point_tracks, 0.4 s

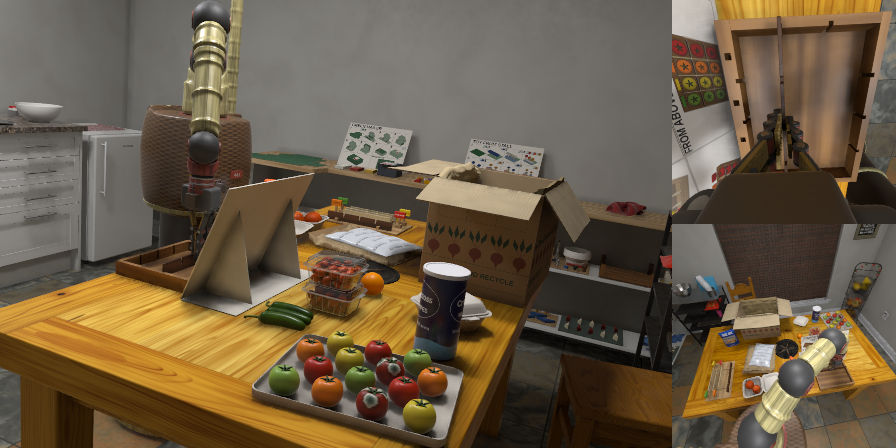R -364 75 1592, -11 97 22, -90 -19 39, 4. Base. Camera 1302, 11 -97 -22
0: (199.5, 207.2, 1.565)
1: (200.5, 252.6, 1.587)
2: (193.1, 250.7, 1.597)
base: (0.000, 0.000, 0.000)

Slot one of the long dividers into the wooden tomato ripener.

0: (199.2, 213.8, 1.569)
1: (199.6, 258.7, 1.592)
2: (193.4, 257.1, 1.600)
